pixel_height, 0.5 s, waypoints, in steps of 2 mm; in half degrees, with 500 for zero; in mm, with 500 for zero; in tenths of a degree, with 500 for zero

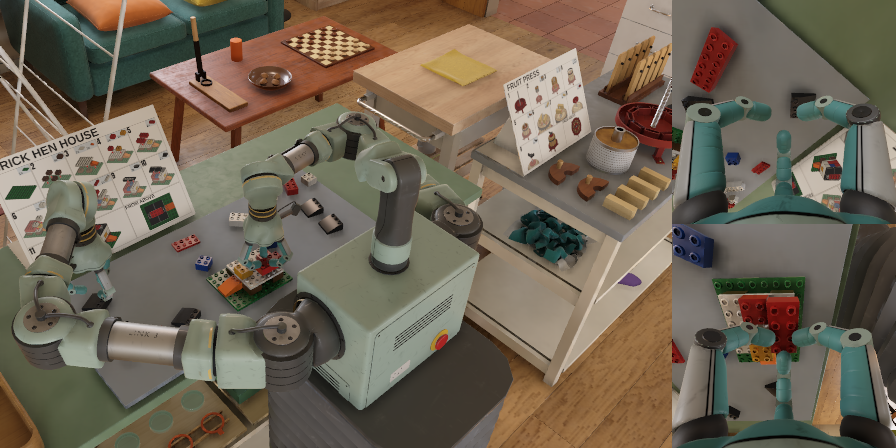R -105 1041 1066, 1 100 2, 19 2 -98, 22, tips 0 -20 133, 16 9 133, -16 9 133. L -446 1015 937, 0 100 0, -95 0 -31, 32, tips 0 24 132, 21 -12 132, -20 -12 132. Base. Camera 1965, 4 65 76, 100 -6 0

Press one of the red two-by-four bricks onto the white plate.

R264265456500500500485t500509495i488493492m511493492 L095289475500500500499t500500500i499500500m500500500 B500500501
